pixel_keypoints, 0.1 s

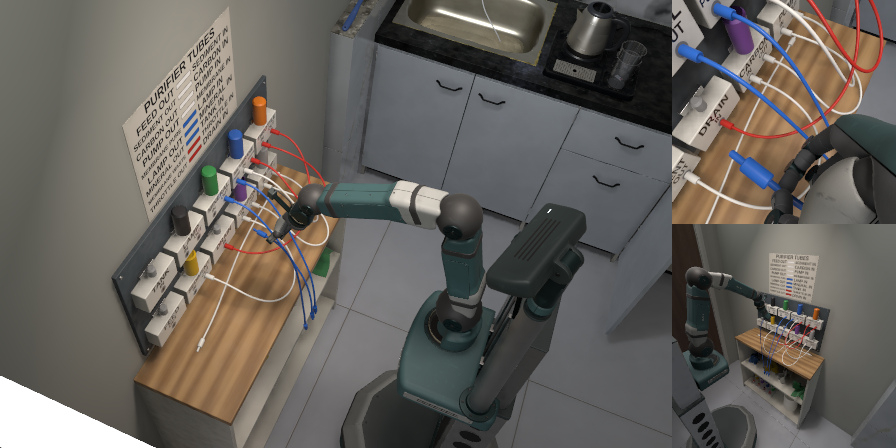R -176 49 1713, -65 69 30, 20 -23 95, 0, tips 19 44 106, 20 59 107, 7 45 63. Base. Camera 2517, 6 -59 -80

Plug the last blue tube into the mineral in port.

R446471518416518518418516518t501517488i502484491m500500500 B500500500
